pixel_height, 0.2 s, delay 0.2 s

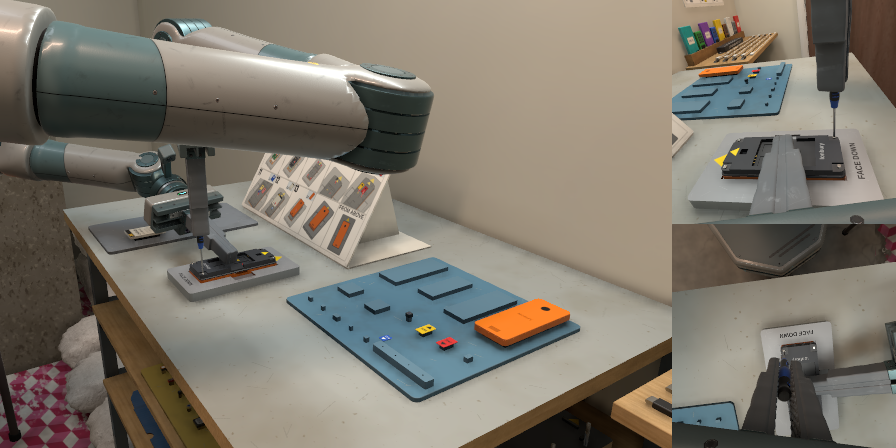R -203 294 837, 0 100 0, -30 0 95, 12. L -175 363 892, 65 33 -68, -73 0 -69, 0. Base. Camera 402, 0 33 94, 100 0 0

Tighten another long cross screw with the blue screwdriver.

R199221113500543500488 L227253039 B500500500
